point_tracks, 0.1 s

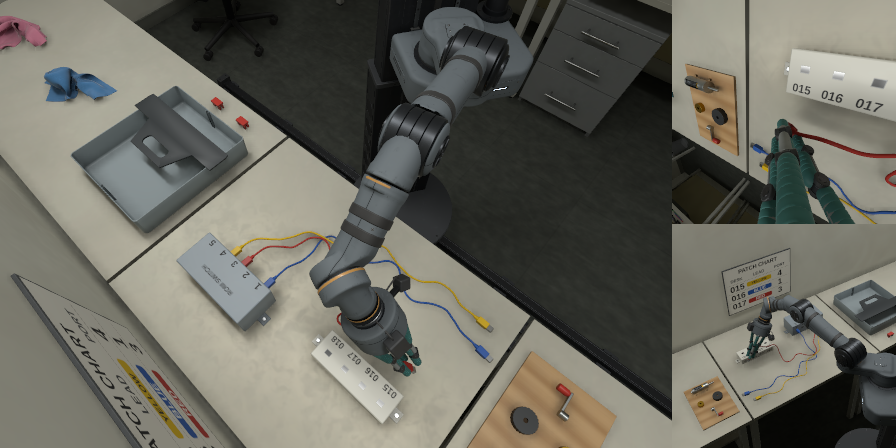R 141 271 765, 46 64 62, -89 37 27, 18. Base. Camera 899, -2 -48 -88
0: (383.8, 332.8, 0.691)
1: (416.0, 358.5, 0.760)
2: (398.0, 363.8, 0.770)
base: (0.000, 0.000, 0.000)

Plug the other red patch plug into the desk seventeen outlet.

0: (381.0, 332.3, 0.681)
1: (405.4, 357.2, 0.761)
2: (391.6, 362.4, 0.764)
